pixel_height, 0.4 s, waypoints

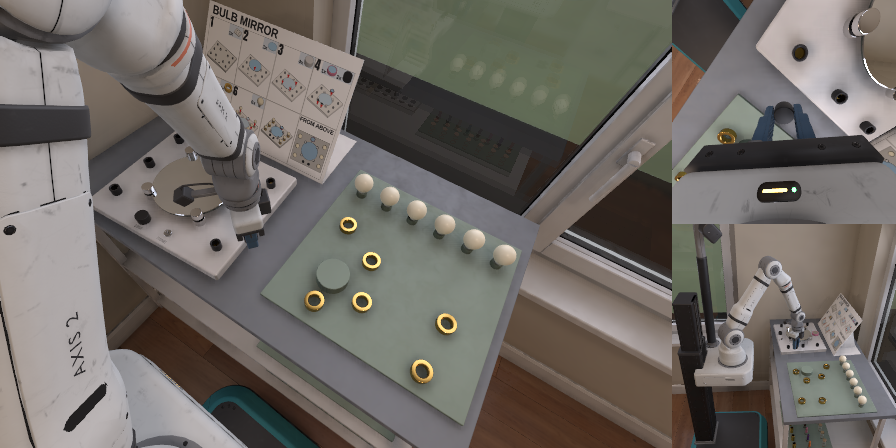R -120 584 362, 0 100 0, -33 0 94, 27. Base. Camera 671, 7 82 56, 100 -8 0

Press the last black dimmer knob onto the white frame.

R178221085500500501473 B500500500
